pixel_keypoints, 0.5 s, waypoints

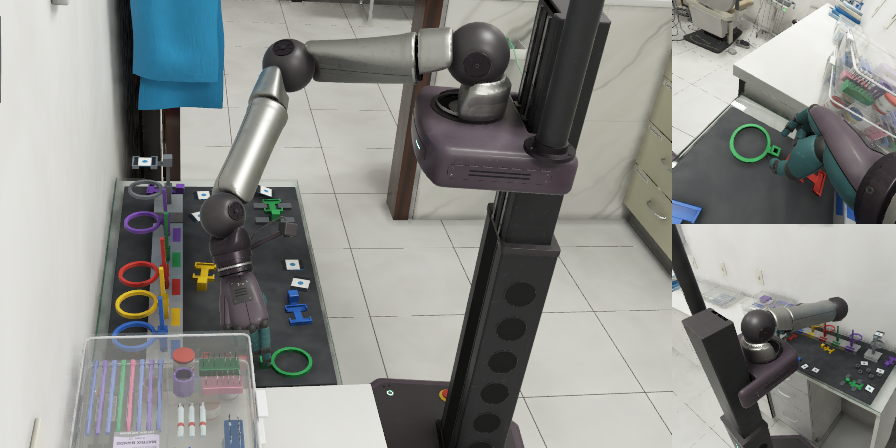R -122 211 1446, 15 81 57, 19 54 -82, 25, tips 15 19 124, 15 75 126, 6 44 74, -10 40 66, -22 39 59. Base. Camera 1812, 9 -84 -54

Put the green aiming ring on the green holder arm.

R412622510426694504427706517t500515500i500484500m500500499r500500499l500500499 B500500500
